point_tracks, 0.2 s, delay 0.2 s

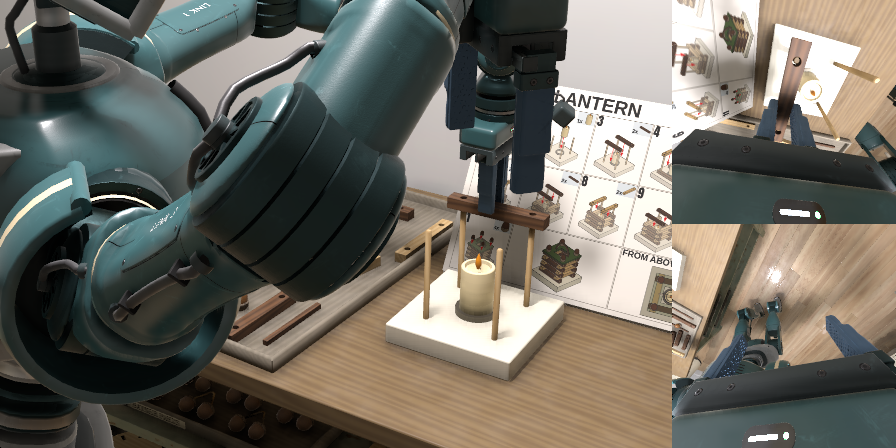R 109 -58 782, 1 90 44, 26 42 -87, 110. L 206 -32 1486, 0 90 44, -54 37 -76, 19. Base. Camera 799, -1 -90 -44
0: (500.4, -31.4, 0.729)
1: (457.2, 109.0, 0.839)
2: (529.2, 176.0, 0.726)
10: (495.9, 114.0, 1.433)
11: (483.9, 204.3, 1.471)
12: (496.7, 194.0, 1.500)
base: (0.000, 0.000, 0.000)

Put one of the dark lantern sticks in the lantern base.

0: (500.4, -31.2, 0.730)
1: (457.2, 109.1, 0.839)
2: (529.2, 176.1, 0.726)
10: (494.0, 144.9, 1.452)
11: (485.2, 230.6, 1.497)
12: (491.8, 224.9, 1.513)
